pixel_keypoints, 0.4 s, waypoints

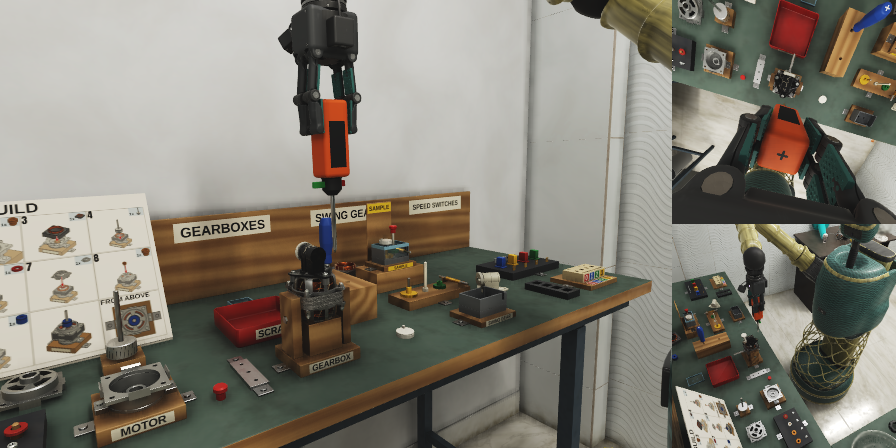R -11 -146 611, 3 99 14, 84 -11 54, 42. Base. Camera 315, -3 -99 -14

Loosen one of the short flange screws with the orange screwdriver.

R485217488473348492504350484 B500500500
